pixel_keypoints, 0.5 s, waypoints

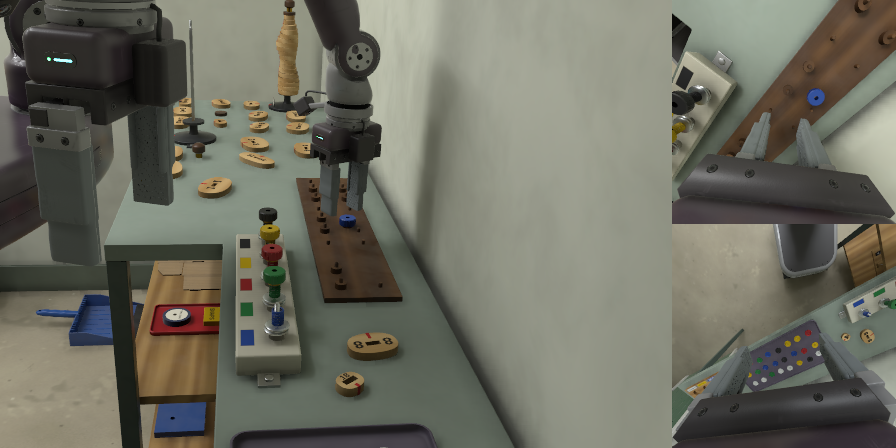R -145 -8 456, -5 92 39, 20 -37 91, 94. L 9 -31 1032, -6 92 38, 79 -18 58, 38. Base. Camera 442, 5 -92 -39

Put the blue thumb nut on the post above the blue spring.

R269204501236531501320440501 L518362559528468551496473564 B500500500
